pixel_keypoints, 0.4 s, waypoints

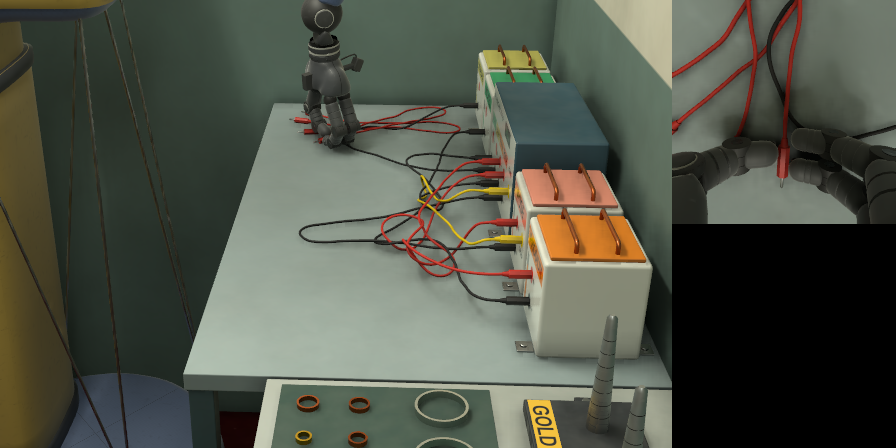R -11 -167 1943, 6 85 52, 52 42 -74, 10, tips 0 -17 158, 15 16 160, -15 16 159. Base. Camera 682, 0 -90 -43

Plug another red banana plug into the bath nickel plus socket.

R489293502490373500496379502t500500501i500493501m500500502
